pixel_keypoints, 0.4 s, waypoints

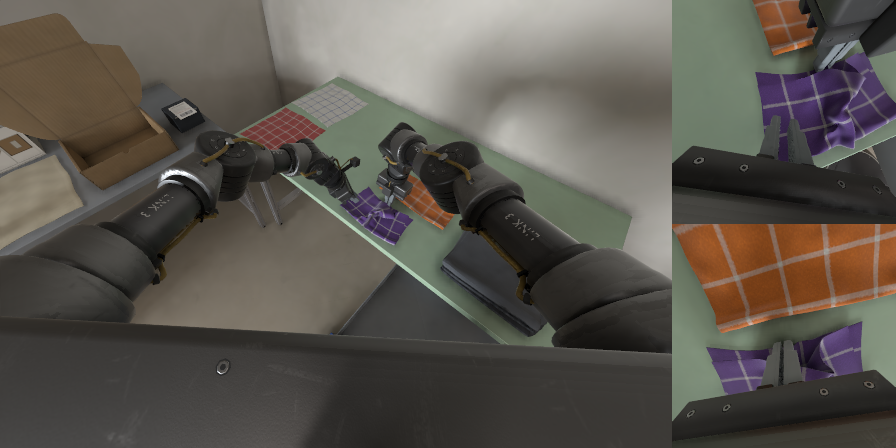R 193 -81 860, 0 53 85, 73 58 -37, 2. L 69 -96 851, 52 31 80, 29 81 -50, 12. Base. Head 3 58. Camera 1507, 0 -53 -85

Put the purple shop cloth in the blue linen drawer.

R558432500550464497553467502 L507451415524477432516463440 B500500500 E499500
